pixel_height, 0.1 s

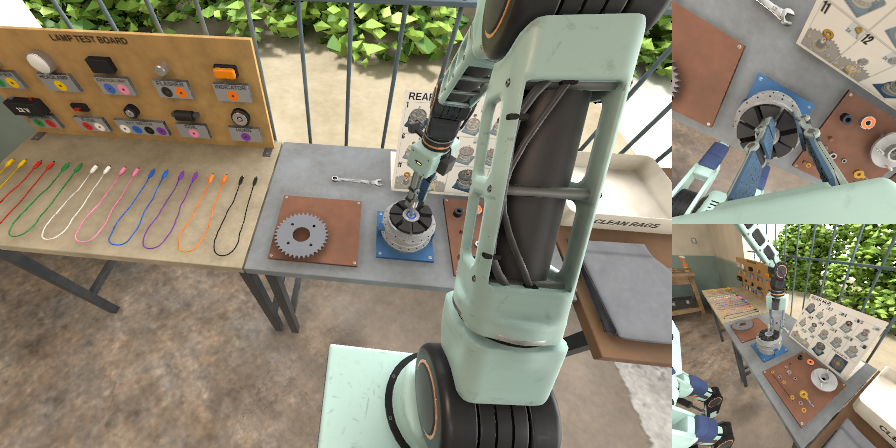R 214 589 498, -1 100 0, 77 0 63, 33. Base. Camera 711, 0 82 57, 100 0 0

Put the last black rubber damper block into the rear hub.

R416196122500500500498 B500500500
